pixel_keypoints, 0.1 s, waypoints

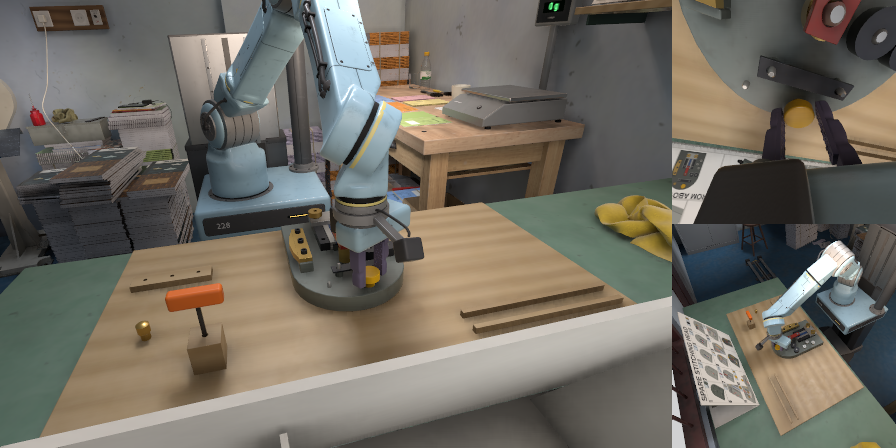R 35 71 508, 4 90 44, 73 -33 60, 32. Camera 349, -4 -90 -44

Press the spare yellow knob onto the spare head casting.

R525446495510583493538559498
